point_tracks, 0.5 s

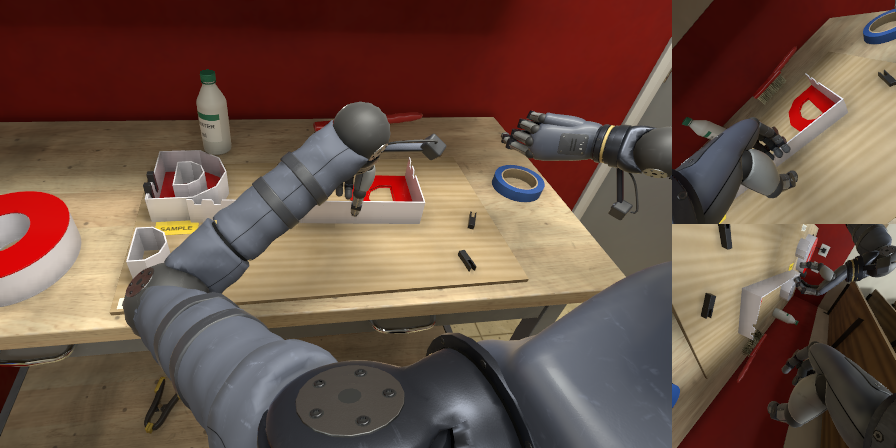R 347 -163 794, -15 -41 90, -99 8 -13, 30, tips 15 16 124, 15 78 125, 6 43 74, -10 40 66, -21 39 60. L 33 -41 745, -7 74 67, -1 67 -74, 28, tips 15 -25 124, 21 -68 125, 4 -69 125, -12 -69 122, -28 -71 109. Base. Camera 587, 6 -74 -67
0: (562.6, 152.2, 0.686)
1: (534.5, 134.4, 0.797)
2: (509.3, 135.8, 0.791)
3: (0.015, 0.016, 0.124)
4: (0.015, 0.078, 0.125)
5: (0.006, 0.043, 0.074)
6: (-0.010, 0.040, 0.066)
7: (-0.021, 0.039, 0.060)
10: (361.9, 139.6, 0.664)
11: (354.5, 208.4, 0.727)
12: (353.8, 190.8, 0.763)
13: (0.015, -0.025, 0.124)
14: (0.021, -0.068, 0.125)
15: (0.004, -0.069, 0.125)
16: (-0.012, -0.069, 0.122)
17: (-0.028, -0.071, 0.109)
base: (0.000, 0.000, 0.000)

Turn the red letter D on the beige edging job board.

0: (560.2, 138.2, 0.671)
1: (529.7, 173.6, 0.786)
2: (504.3, 171.0, 0.778)
3: (0.015, 0.016, 0.125)
4: (0.014, 0.079, 0.125)
5: (0.006, 0.044, 0.074)
10: (407.6, 132.0, 0.714)
11: (396.1, 196.9, 0.777)
12: (395.4, 181.0, 0.813)
13: (0.015, -0.025, 0.125)
14: (0.021, -0.068, 0.126)
15: (0.004, -0.068, 0.125)
